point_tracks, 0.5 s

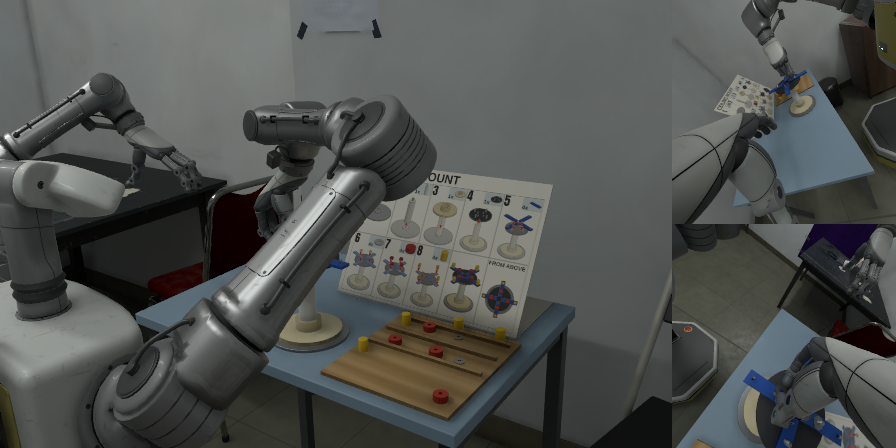R -91 43 1222, 26 96 12, -73 11 68, 2, tips 18 38 123, 18 66 124, 7 48 73, -11 44 65. L -394 -71 1482, 5 95 31, -92 -7 37, 104, tips 6 35 118, 25 -136 118, 7 -137 118, -12 -138 114. Base. Camera 611, -5 -95 -31
0: (267.7, 182.9, 1.208)
1: (289.3, 245.7, 1.215)
2: (281.1, 246.8, 1.230)
3: (0.018, 0.038, 0.123)
4: (0.018, 0.066, 0.124)
5: (0.007, 0.048, 0.073)
6: (-0.011, 0.044, 0.065)
10: (150.5, 137.3, 1.445)
11: (135.0, 189.3, 1.505)
12: (181.0, 192.4, 1.459)
13: (0.006, 0.035, 0.118)
14: (0.025, -0.136, 0.118)
15: (0.007, -0.137, 0.118)
16: (-0.012, -0.138, 0.114)
base: (0.000, 0.000, 0.000)

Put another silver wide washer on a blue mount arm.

0: (268.3, 186.8, 1.211)
1: (289.2, 249.6, 1.218)
2: (281.8, 250.5, 1.231)
3: (0.018, 0.042, 0.121)
4: (0.019, 0.062, 0.122)
10: (150.6, 137.4, 1.445)
11: (135.1, 189.3, 1.505)
12: (181.1, 192.5, 1.459)
13: (0.006, 0.035, 0.117)
